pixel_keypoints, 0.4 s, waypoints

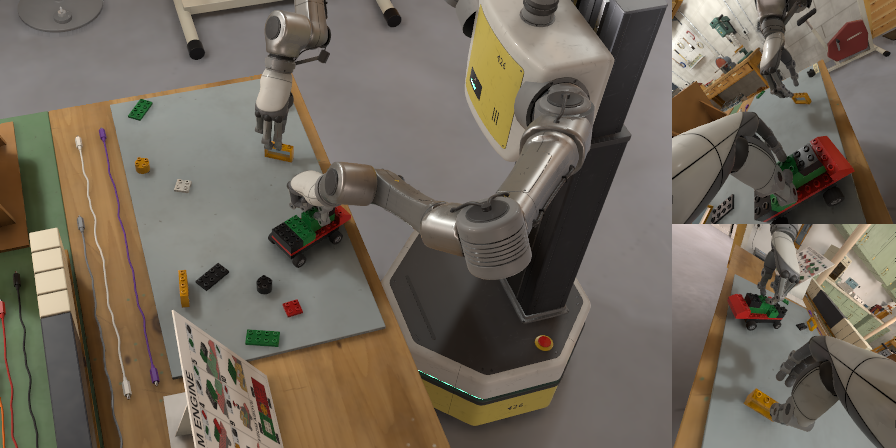R -127 -192 2042, -5 65 76, -27 72 -63, 33, tips 15 26 134, 26 75 136, 7 75 135, -11 44 72. L -49 -22 1893, -6 61 79, 67 61 -42, 6, tips 17 -35 122, 18 -65 124, 7 -48 68, -11 -47 61. Base. Camera 1518, 4 -65 -76

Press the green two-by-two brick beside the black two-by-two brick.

R443307505446356505439380505t500500500i501500500m501500500r500500501 L478425500478487501472478499t500495499i501504498m500500501r500501501 B500500500
